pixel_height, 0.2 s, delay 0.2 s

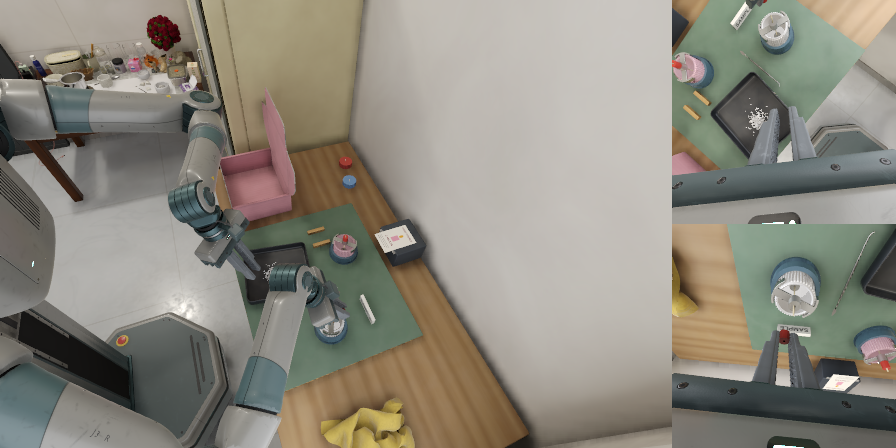R 69 848 358, 46 87 14, -31 0 95, 15. L -163 782 430, 34 94 -6, -37 7 -93, 15. Base. Camera 989, 5 80 60, 100 -6 0

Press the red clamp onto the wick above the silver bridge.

R332310136500490501485 L251270206500500500500 B500500500
